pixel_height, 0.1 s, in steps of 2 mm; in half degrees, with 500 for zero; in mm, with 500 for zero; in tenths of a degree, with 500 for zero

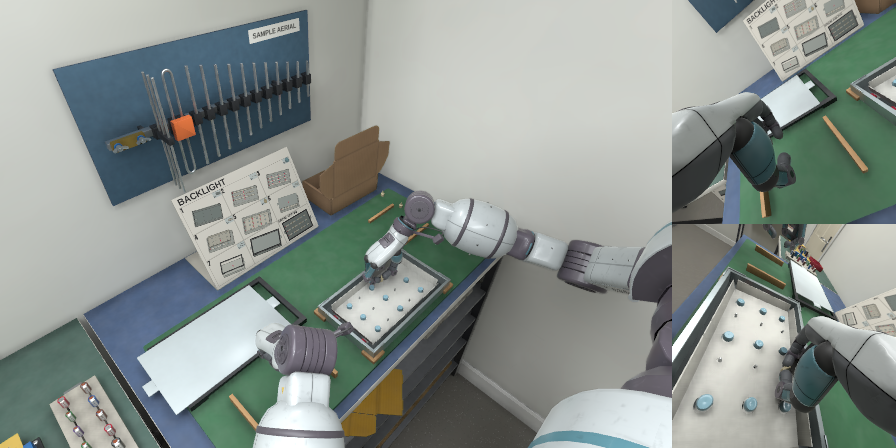R 141 917 809, -1 100 0, -90 -1 -43, 0, tips 25 44 132, 27 71 135, 9 55 79. L -108 833 478, 0 100 1, 71 0 -71, 16, tips 24 -33 133, 26 -84 135, 8 -55 93. Base. Camera 1783, 1 65 76, 100 -1 0

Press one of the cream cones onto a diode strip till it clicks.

R379282426500500499500t503520490i504481489m500500500 L281366475500500500499t500500500i500500500m500500500 B500500500
